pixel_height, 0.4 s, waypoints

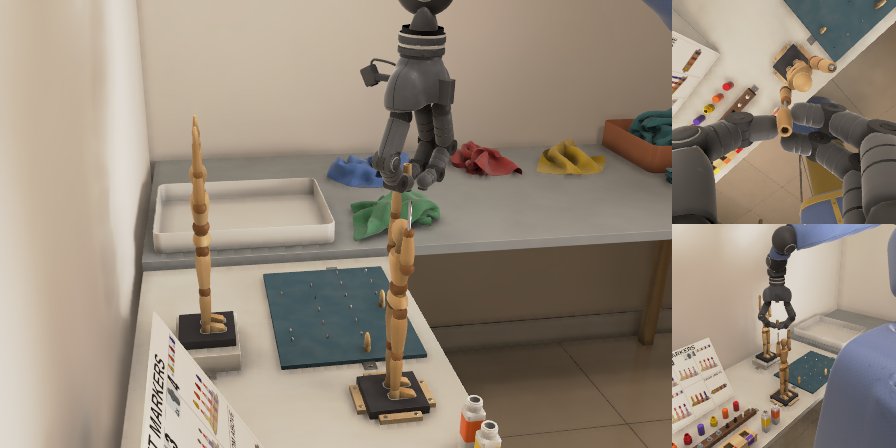R 108 346 957, -1 100 0, 62 1 78, 4, tips 0 -15 158, 15 15 160, -15 8 159. Camera 709, 1 39 92, 100 -2 0

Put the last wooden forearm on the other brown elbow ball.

R416191358500501499497t500502499i500496499m500500500
